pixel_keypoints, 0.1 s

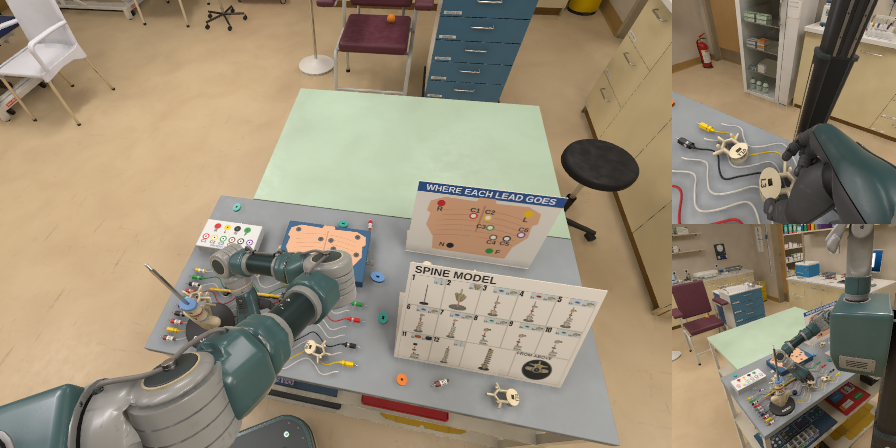R -164 275 918, 53 52 67, -8 82 -57, 33, tips 15 14 124, 15 80 125, 6 43 75, -10 40 66, -22 39 60. Base. Camera 969, -5 -58 -82

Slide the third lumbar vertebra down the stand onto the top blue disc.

R411629509443640505440664511t500500500i500500500m500500500r499500500l501500500 B500500500
